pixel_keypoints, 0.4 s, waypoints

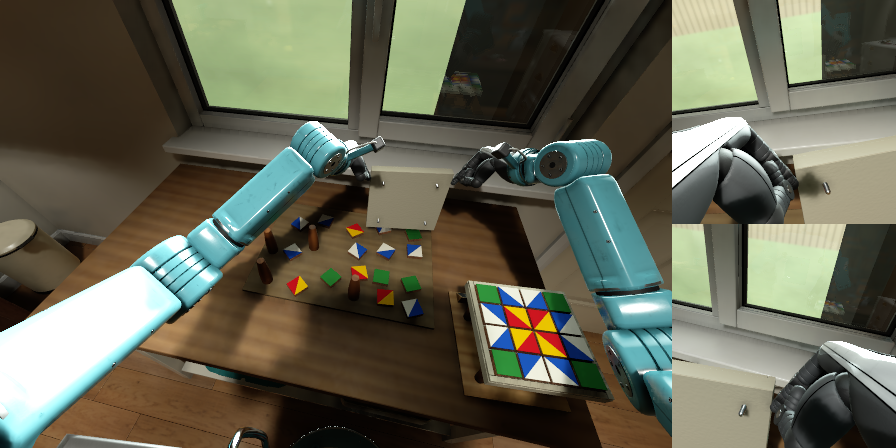R 275 -96 609, -51 41 76, 30 -73 61, 0, tips 21 44 80, 17 50 125, 6 43 74. L 72 -110 623, 53 48 70, 14 76 -63, 0, tips 21 -44 80, 17 -49 125, 6 -43 74. Base. Head 5 48. Camera 1381, 0 -67 -74

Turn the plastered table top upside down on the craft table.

R665386499614439498614431498t500500500i500499499m499500500 L507375494534433492534425492t501499500i502510497m500500500 B502517505
